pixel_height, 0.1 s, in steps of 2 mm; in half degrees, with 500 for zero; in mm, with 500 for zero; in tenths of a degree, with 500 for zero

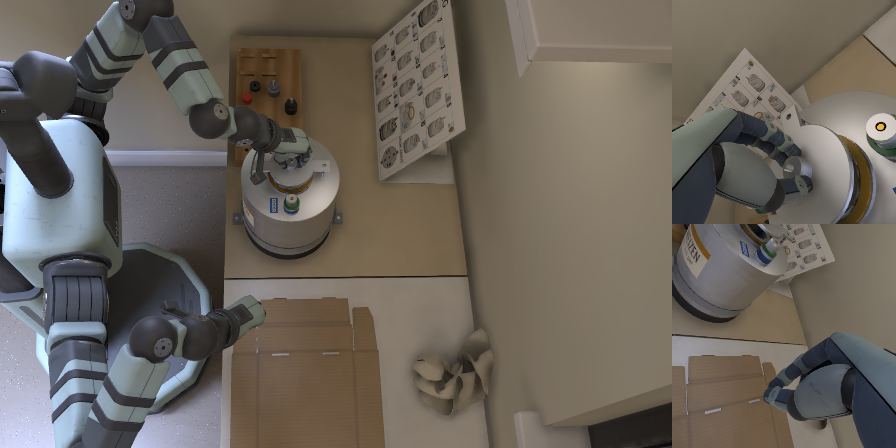R -60 1216 329, 0 100 0, 74 0 68, 0, tips 13 37 104, 14 46 105, 5 37 57, -8 35 50. L 20 1222 666, -1 100 2, -93 0 -36, 17, tips 13 -24 104, 20 -53 105, 6 -54 105, -8 -36 47. Base. Camera 2264, 8 91 40, 100 -9 0

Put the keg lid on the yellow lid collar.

R243320524500500500501t500502499i500497499m500500500r500500500 L291162521500501500485t501483494i499509497m499510496r500501501 B500500500
